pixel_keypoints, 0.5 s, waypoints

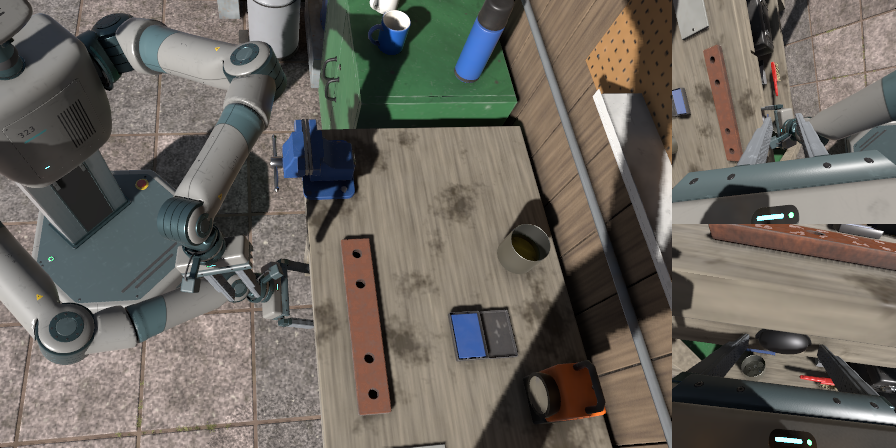R -37 188 1344, 76 20 61, 9 90 -42, 128. L -187 137 1067, 22 55 81, -97 17 16, 44. Camera 1326, 10 -43 -90

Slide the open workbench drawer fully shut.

R454598499490565499496652496 L384556500
